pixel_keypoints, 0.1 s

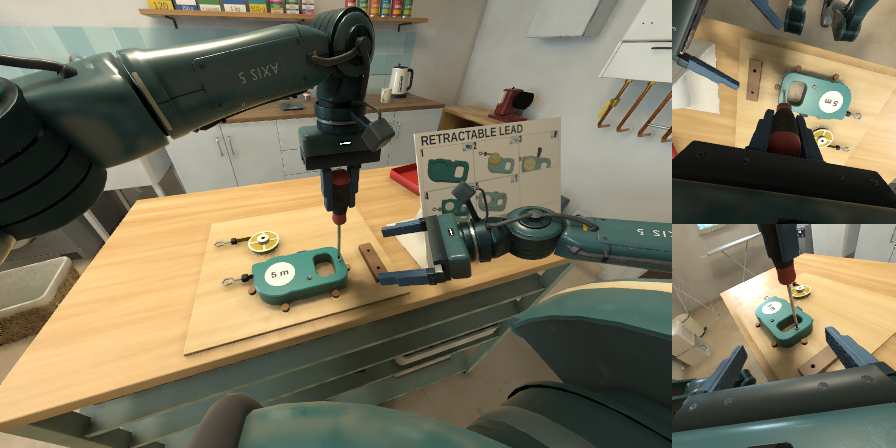R 93 51 404, -91 18 38, 20 -60 77, 110. L 6 -40 385, 1 78 62, -96 18 -22, 29. Base. Camera 400, 0 -78 -62

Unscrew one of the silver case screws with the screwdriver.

R624526501 L503359511499471507507463509 B500500500
